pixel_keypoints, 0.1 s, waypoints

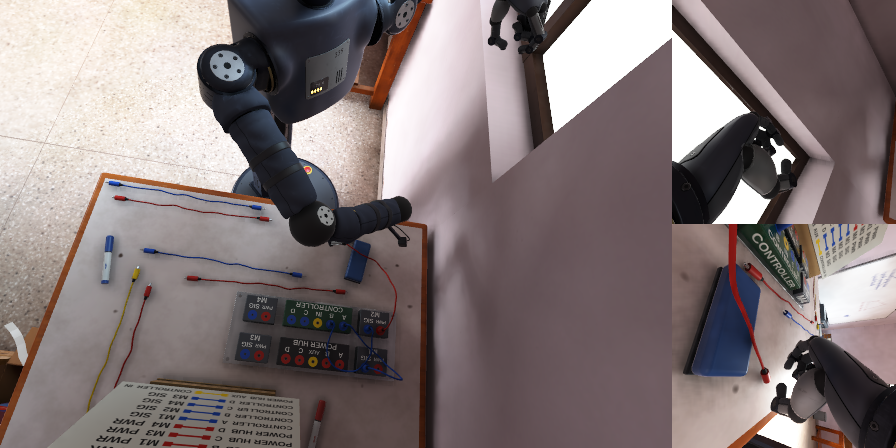R 0 22 1079, -50 -8 86, -71 60 -36, 12, tips 17 28 106, 18 66 108, 6 44 75, -10 40 66, -21 39 60. L 336 -326 676, 17 69 71, -62 -49 62, 12, tips 17 -28 106, 17 -66 108, 6 -43 74, -10 -40 66, -21 -39 60. Base. Camera 1044, 16 -35 -92

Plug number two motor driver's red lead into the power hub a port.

R520516502504503505494516502t500499500i500500500m500500500r500500499l500500500 L686139500667242497679246502t500500500i500500500m500500500r500500500l500500501 B500500500
